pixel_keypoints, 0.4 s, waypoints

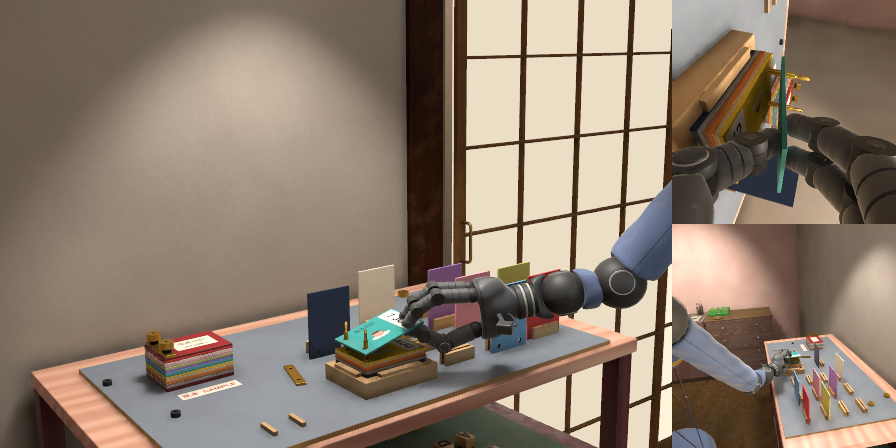R 133 170 1395, -98 19 -1, -18 -93 -33, 0, tips 0 -12 176, 15 9 177, -15 9 177. Base. Camera 552, -2 -98 -20

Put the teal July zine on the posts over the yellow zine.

R643626500577655500574640500t500513495i500490496m500490496 B500500500
